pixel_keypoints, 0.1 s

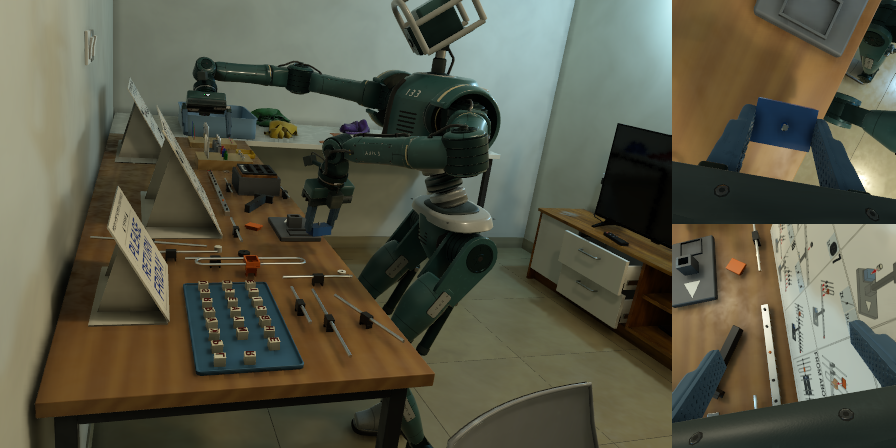R -370 -267 1715, 12 93 -34, -94 -1 -35, 110. L -40 1 1434, -23 80 55, 87 -9 49, 49. Base. Camera 509, 11 -95 -30

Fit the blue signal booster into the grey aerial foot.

R370307500 L492436506492496504470499508 B500500500
